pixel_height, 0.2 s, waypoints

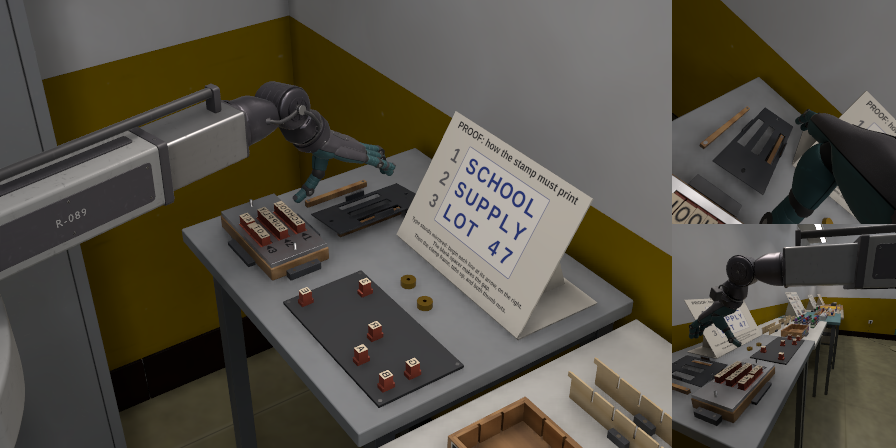R -25 871 1394, 0 100 0, 84 0 54, 93, tips 15 -37 105, 21 130 99, 4 132 104, -13 132 100, -32 124 77. Base. Camera 963, -2 56 83, 100 4 0

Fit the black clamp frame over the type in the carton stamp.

R345183092497454503500t500516511i500485512m500484512r500485513l503489513 B500500500
